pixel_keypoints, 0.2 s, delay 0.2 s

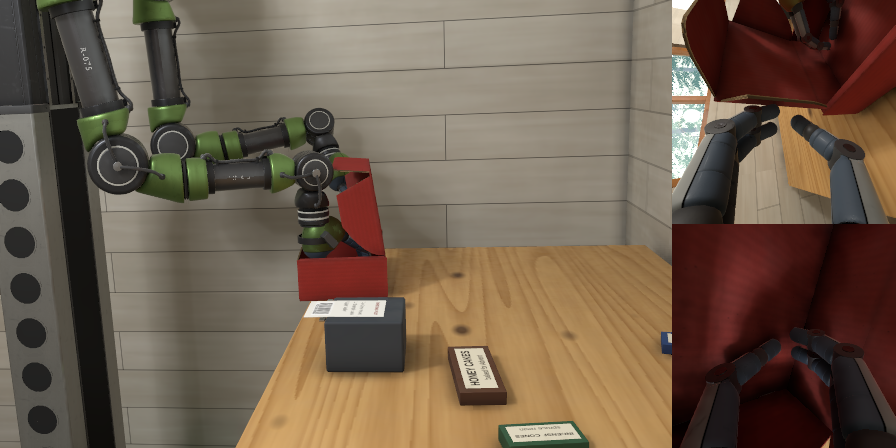R 46 102 1455, 62 68 39, 67 -72 18, 10, tips 0 -12 144, 12 15 147, -12 15 147. L 59 -75 1626, 47 41 -78, -9 90 42, 13, tips 0 16 146, 12 -13 146, -12 -14 146. Base. Camera 1187, -4 -98 -19

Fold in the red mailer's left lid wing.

R485522502513598500532568503t500474505i500500500m500500500 L487426459521467465523442464t500500500i500498501m500500500 B500500500
